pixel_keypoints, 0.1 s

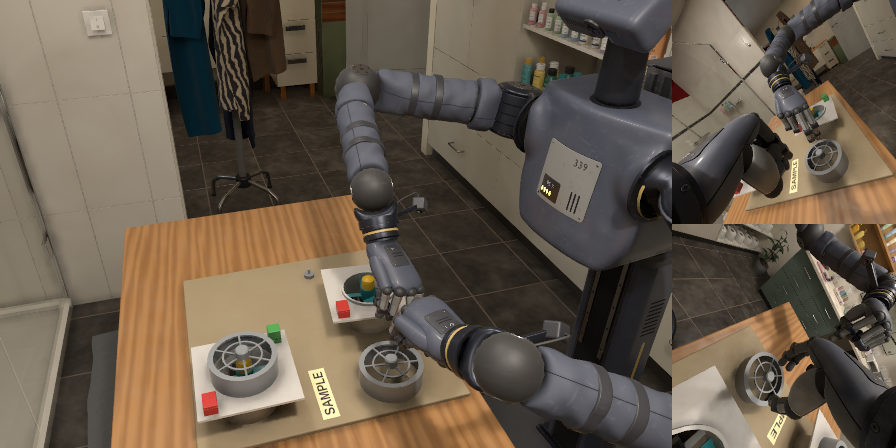R 94 162 965, -18 90 39, 55 42 -72, 46, tips 15 16 124, 23 77 125, 6 77 125, -10 40 66, -22 39 59. L 117 172 826, -19 55 81, 41 80 -44, 0, tips 21 -44 80, 18 -47 124, 6 -44 74, -10 -40 66, -22 -39 60. Base. Camera 757, -2 -85 -52

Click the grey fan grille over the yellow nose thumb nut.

R570576491541653493569688491t499499500i500500500m500500500r500499500l500500500 L609623500583686500577667500t500499500i500499501m500500501r500500499l500500500 B500500500
